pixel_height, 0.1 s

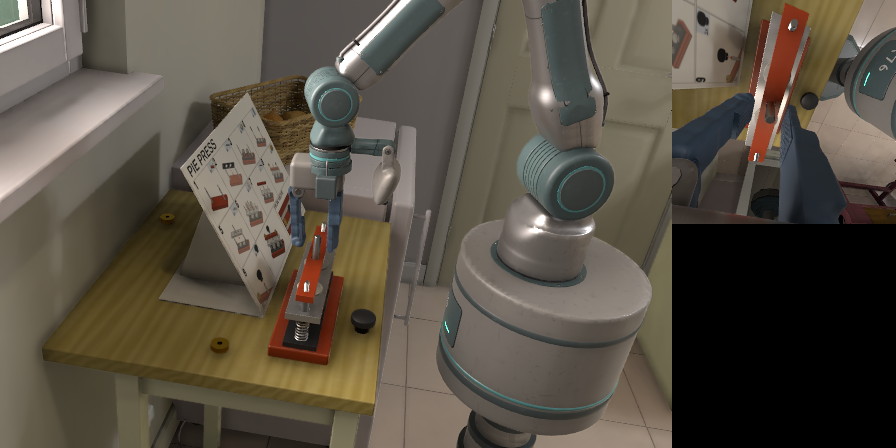R 48 547 950, 8 100 0, 99 -8 -11, 38. Base. Camera 710, 5 47 88, 99 -11 0

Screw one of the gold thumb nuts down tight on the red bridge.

R327226194500495500500 B500500500
